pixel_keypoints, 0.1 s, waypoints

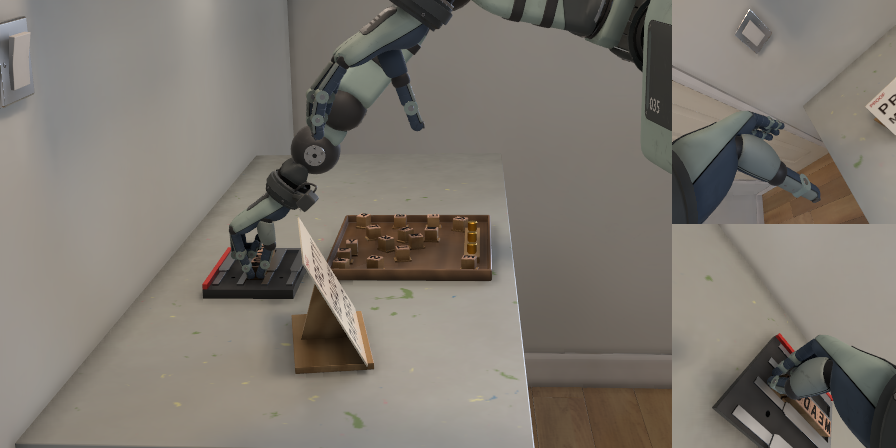R -119 68 1626, 4 96 27, -99 1 12, 0, tips 13 31 105, 14 44 106, 5 36 62, -8 34 55. L 31 -99 1112, 4 96 28, 100 -6 8, 81, tips 13 10 103, 18 -89 104, 3 -89 105, -11 -90 102. Base. Camera 540, -4 -96 -28

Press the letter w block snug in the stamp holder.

R415448505t500505500i501498500m500500499r500500500 L526167500580345500480354500 B501500500
